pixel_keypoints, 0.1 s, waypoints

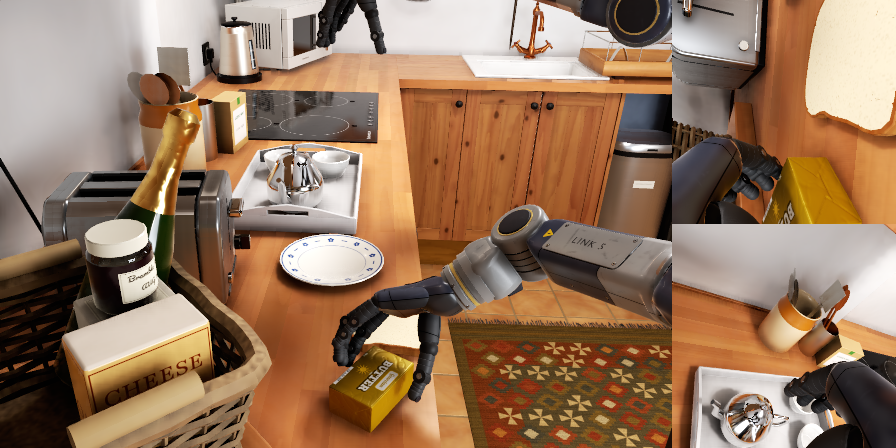R 24 -299 982, -2 91 41, -80 -26 54, 96, tips 15 -12 123, 21 106 124, 4 106 125, -13 107 122, -28 104 102. L 55 182 729, -39 92 -9, 81 29 -51, 83, tips 15 2 125, 21 -97 126, 4 -96 125, -12 -95 122, -28 -96 106. Camera 519, 1 -90 -43

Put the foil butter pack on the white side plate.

R516125500543235500486225500 L579595505577754509512705504t500494500i500505500m500502500r500500500l500501500
